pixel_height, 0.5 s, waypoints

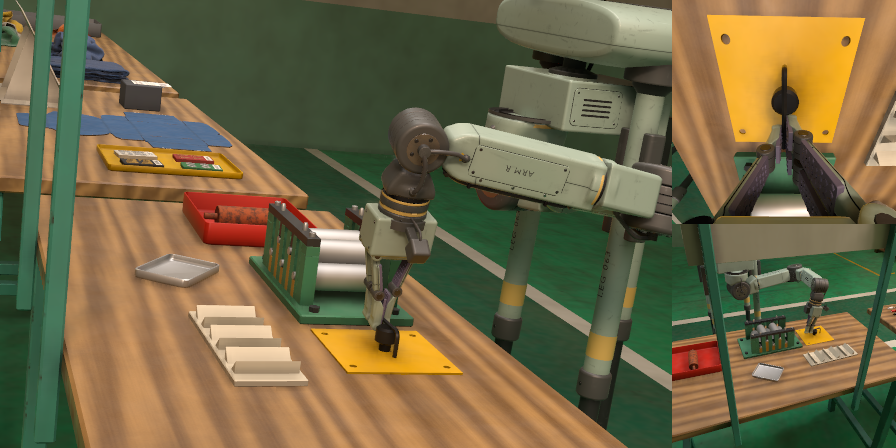R 114 431 1435, -6 98 17, -95 0 -32, 3. Base. Camera 474, 3 22 98, 99 -13 0

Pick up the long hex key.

R384266106500500500497 B500500500
